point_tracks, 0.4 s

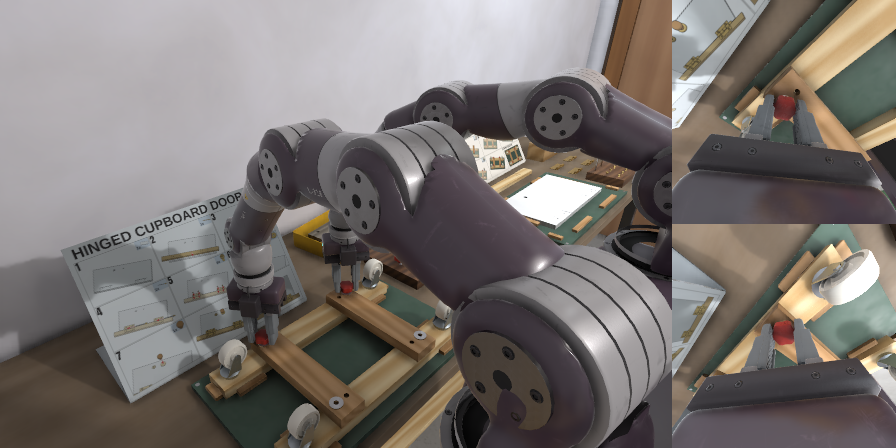R 22 133 965, 2 88 47, 99 -8 11, 29. L -140 211 829, 3 88 47, 98 6 -17, 30. Base. Camera 636, -3 -88 -47
0: (344.3, 236.3, 0.908)
1: (334.0, 284.0, 0.962)
2: (356.0, 281.9, 0.967)
10: (254.5, 282.0, 0.773)
11: (274.4, 334.7, 0.825)
12: (249.7, 332.2, 0.833)
base: (0.000, 0.000, 0.000)

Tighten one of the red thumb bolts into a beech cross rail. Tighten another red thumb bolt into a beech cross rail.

0: (343.7, 235.8, 0.908)
1: (339.7, 282.7, 0.965)
2: (349.2, 282.5, 0.964)
10: (254.2, 282.0, 0.772)
11: (266.5, 334.4, 0.826)
12: (256.5, 332.2, 0.832)
